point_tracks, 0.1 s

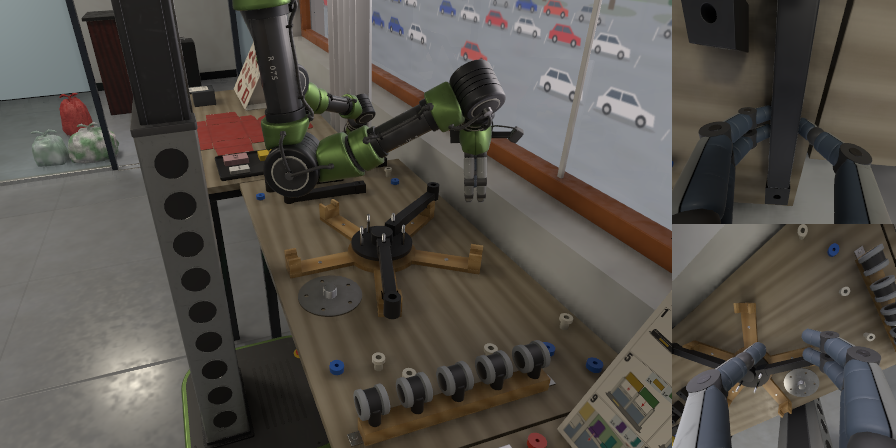R 278 -73 1002, 14 84 53, -20 55 -81, 40, tips 0 -29 145, 12 28 147, -12 28 146. L 68 -214 1797, 3 87 50, -33 -46 82, 22, tips 0 20 145, 12 -19 147, -12 -19 147. Base. Camera 740, -3 -86 -50
0: (474.2, 130.8, 0.938)
1: (473.2, 179.6, 1.026)
2: (473.9, 194.1, 0.977)
3: (0.000, -0.029, 0.145)
4: (0.012, 0.028, 0.147)
5: (-0.012, 0.028, 0.146)
10: (353.4, 131.7, 1.737)
11: (351.7, 161.4, 1.814)
12: (355.9, 165.7, 1.779)
13: (0.000, 0.020, 0.145)
14: (0.012, -0.019, 0.147)
15: (-0.012, -0.019, 0.147)
base: (0.000, 0.000, 0.000)

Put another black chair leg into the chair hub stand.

3: (0.000, -0.028, 0.145)
10: (353.5, 131.5, 1.737)
11: (352.6, 162.0, 1.808)
12: (355.2, 164.7, 1.786)
13: (0.000, -0.014, 0.125)
14: (0.012, 0.010, 0.133)
15: (-0.012, 0.010, 0.133)
